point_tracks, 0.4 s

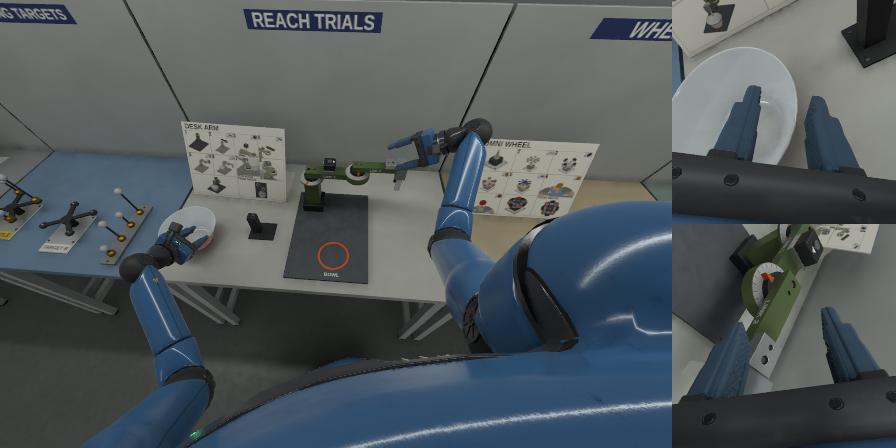R 191 -213 778, -80 12 59, -42 -81 -41, 62. L -459 36 812, 11 -33 94, 76 63 13, 40. Base. Camera 811, 0 -58 -81
0: (434.3, 144.5, 0.707)
1: (399.0, 167.6, 0.795)
2: (390.9, 143.8, 0.761)
10: (169.6, 249.5, 0.700)
11: (204.1, 239.6, 0.816)
12: (189.1, 228.3, 0.809)
base: (0.000, 0.000, 0.000)

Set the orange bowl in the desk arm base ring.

0: (435.7, 149.9, 0.689)
1: (402.4, 164.5, 0.797)
2: (390.3, 153.2, 0.738)
10: (169.7, 249.4, 0.700)
11: (204.2, 239.5, 0.817)
12: (189.2, 228.3, 0.809)
